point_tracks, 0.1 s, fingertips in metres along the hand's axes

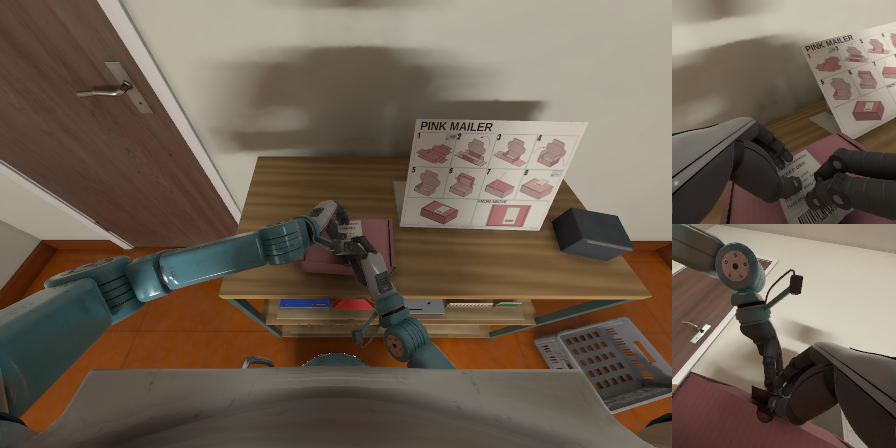R 34 64 565, -49 -39 78, 1 -90 -44, 12, tips 16 33 124, 22 60 125, 4 60 125. L 19 11 598, 48 39 79, -8 91 -41, 23, tips 15 -28 124, 21 -66 126, 4 -66 126. Base. Head 0 56. Camera 1357, 0 -56 -83
0: (380.2, 277.4, 0.471)
1: (348.6, 254.8, 0.572)
2: (349.1, 243.6, 0.558)
3 thumb: (0.016, 0.033, 0.124)
4 index: (0.022, 0.060, 0.125)
5 middle: (0.004, 0.060, 0.125)
10: (317.5, 206.4, 0.504)
11: (341.9, 234.9, 0.589)
12: (342.9, 219.6, 0.607)
13 thumb: (0.015, -0.028, 0.124)
14 index: (0.021, -0.066, 0.126)
15 middle: (0.004, -0.066, 0.126)
base: (0.000, 0.000, 0.000)
head: (0.001, 0.979)

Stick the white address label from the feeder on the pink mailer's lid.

0: (380.2, 277.7, 0.472)
1: (348.6, 256.1, 0.574)
2: (349.1, 243.0, 0.558)
3 thumb: (0.015, 0.028, 0.124)
4 index: (0.021, 0.060, 0.125)
5 middle: (0.004, 0.061, 0.125)
10: (317.4, 206.5, 0.504)
11: (341.8, 235.1, 0.589)
12: (342.9, 219.7, 0.607)
13 thumb: (0.015, -0.027, 0.124)
head: (0.002, 0.977)
